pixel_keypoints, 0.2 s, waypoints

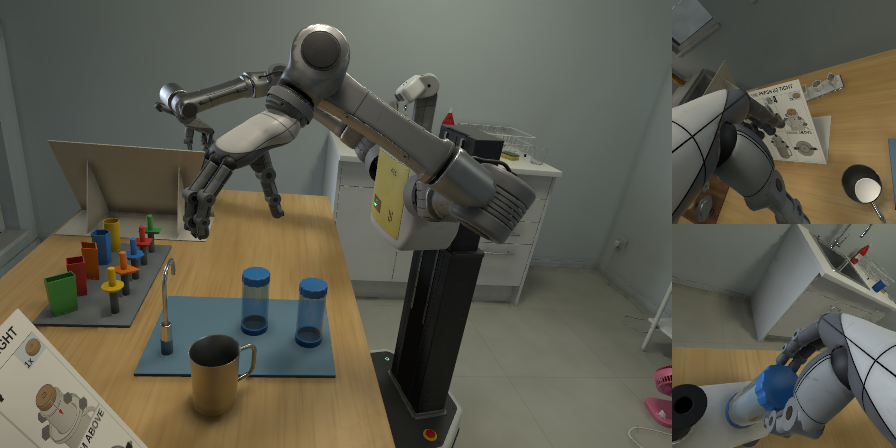R -483 -244 1563, -10 92 39, 51 -29 81, 55, tips 13 15 134, 26 86 135, 7 86 135, -11 46 60. L -135 -12 604, -10 92 39, 75 -18 63, 104, tips 9 10 133, 25 -112 135, 6 -113 135, -11 -113 131. Base. Camera 601, 10 -92 -39

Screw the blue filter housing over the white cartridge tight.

R362345500358400495369391506t499494500i500506500m500505500r500497506 L402354500
